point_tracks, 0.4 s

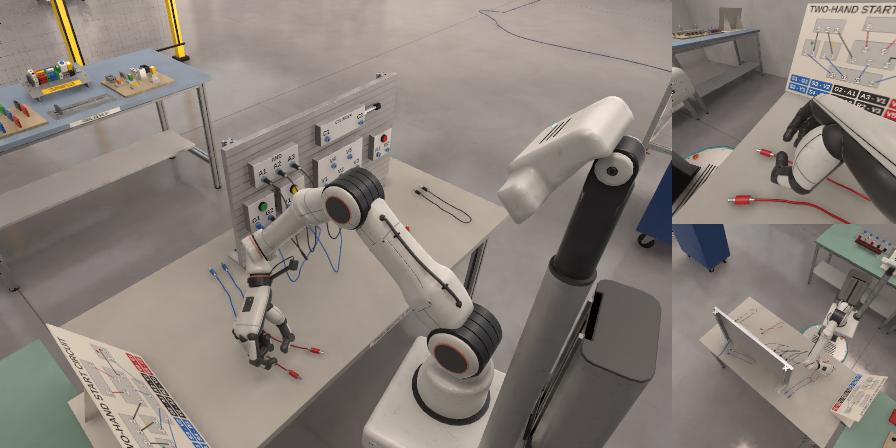R -143 347 1244, 45 85 28, -55 51 -66, 10, tips 24 44 154, 25 89 157, 9 62 105, -14 57 94, -30 56 85. Base. Camera 1093, 1 -78 -63
0: (256.4, 320.9, 1.210)
1: (283.3, 353.5, 1.254)
2: (275.9, 361.7, 1.234)
3: (0.024, 0.044, 0.154)
4: (0.025, 0.089, 0.157)
5: (0.009, 0.062, 0.105)
6: (-0.014, 0.057, 0.094)
7: (-0.030, 0.056, 0.085)
base: (0.000, 0.000, 0.000)

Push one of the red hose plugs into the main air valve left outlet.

0: (268.4, 332.6, 1.213)
1: (294.6, 365.1, 1.257)
2: (287.3, 373.4, 1.237)
4: (0.024, 0.089, 0.156)
5: (0.009, 0.062, 0.106)
6: (-0.014, 0.057, 0.093)
7: (-0.030, 0.056, 0.084)
